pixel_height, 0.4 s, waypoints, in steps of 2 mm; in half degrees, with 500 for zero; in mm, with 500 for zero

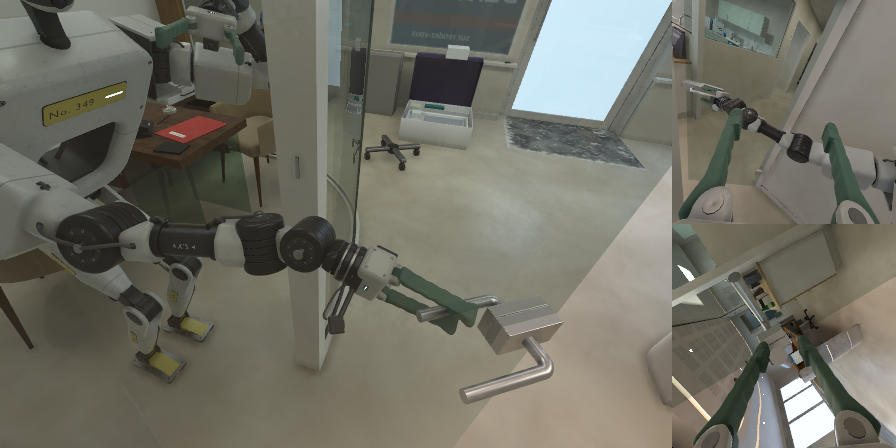R 191 403 282, 90 24 -36, -10 92 37, 44. L -251 126 681, 13 12 -98, -97 -21 -15, 124. Camera 1422, 2 63 78, 100 -3 0

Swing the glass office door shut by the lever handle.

R455316510500500500456 L201045648
